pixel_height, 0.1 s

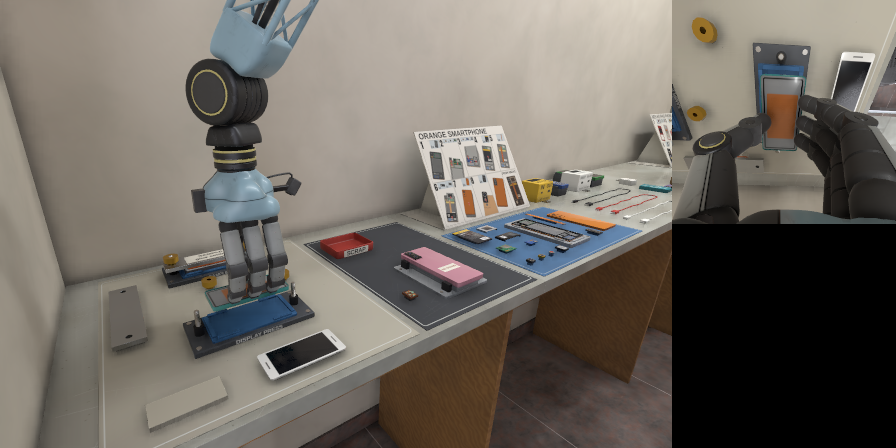R -145 269 513, 0 100 -1, 53 -1 -85, 34, tips 0 -30 176, 30 27 179, 0 27 179, -30 27 178. Base. Camera 358, 0 33 94, 100 1 0

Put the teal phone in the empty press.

R248293059501500500485t500509498i500495499m500495499r500495498 B500500500
